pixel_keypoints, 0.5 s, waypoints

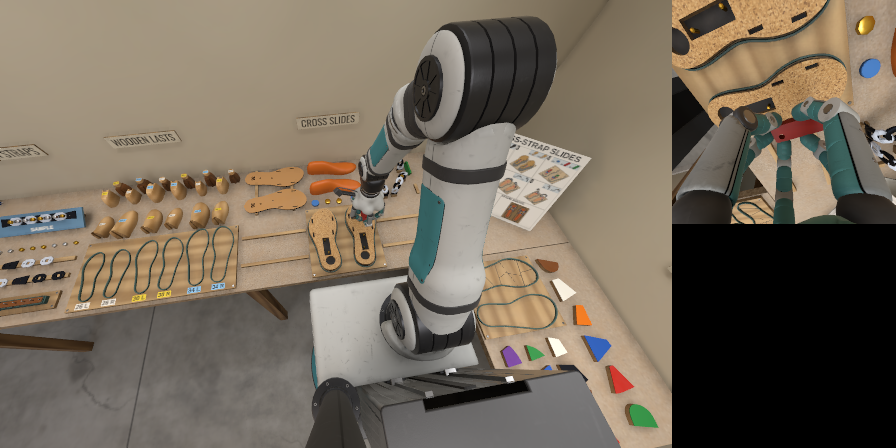R 102 -27 872, 0 48 87, 91 -37 20, 27, tips 0 -17 147, 27 -10 146, 16 24 146, -11 16 146, -19 -6 146. Base. Camera 862, 0 -49 -87

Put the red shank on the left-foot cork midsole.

R498502509493529509502523506t500504498i496504498m499495498r501494498l504501498
